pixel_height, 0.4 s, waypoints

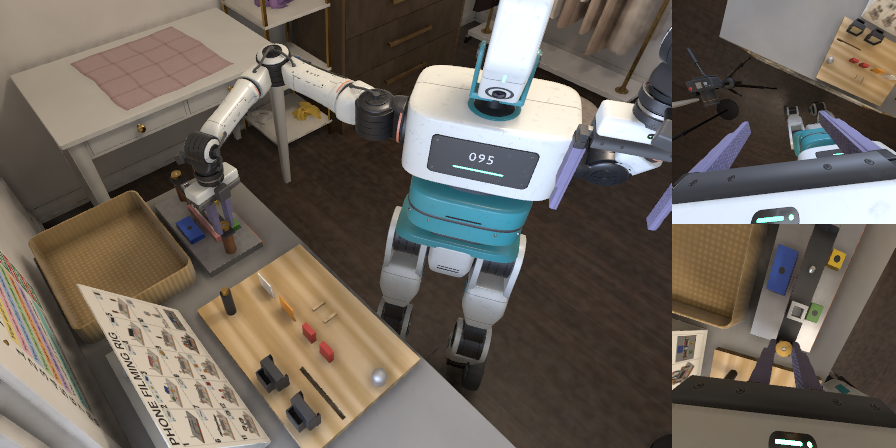R -303 923 824, 0 100 0, 63 0 78, 29. L 398 517 490, 0 100 0, -95 0 32, 128. Base. Camera 1052, -1 75 67, 100 1 0

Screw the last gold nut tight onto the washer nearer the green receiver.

R223224129500601500490 L603207536 B500500500
